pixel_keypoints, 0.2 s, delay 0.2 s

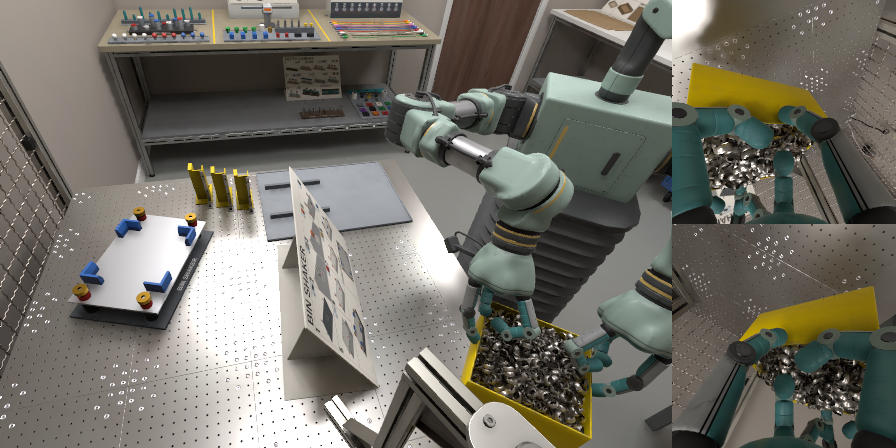R 224 172 582, -18 93 32, 97 12 22, 12, tips 0 -5 149, 16 10 108, -16 10 108. L 369 229 532, -32 88 35, 51 47 -72, 11, tips 0 2 148, 17 -10 108, -16 -10 108. Base. Camera 767, 6 -72 -69

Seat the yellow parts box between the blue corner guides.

R672540486637648478663648488t500531475i500500500m500500500 L791602509759721497726686518t500471478i500500500m500500500 B500500500
